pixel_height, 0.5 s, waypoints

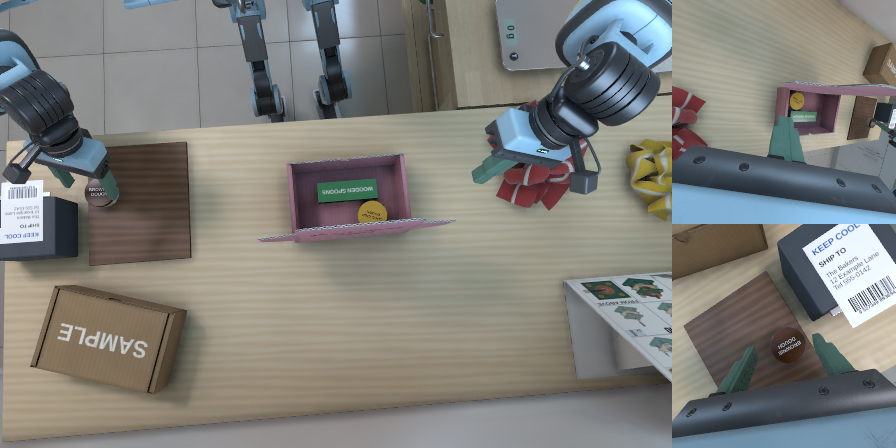R -444 786 167, -10 91 -40, -97 0 25, 77. L 235 634 155, -39 88 -28, -92 -40 3, 0. Base. Camera 860, 2 99 12, 100 -2 0

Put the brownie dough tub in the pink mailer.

R101193026500500500497 L481173226500500500501 B500500500
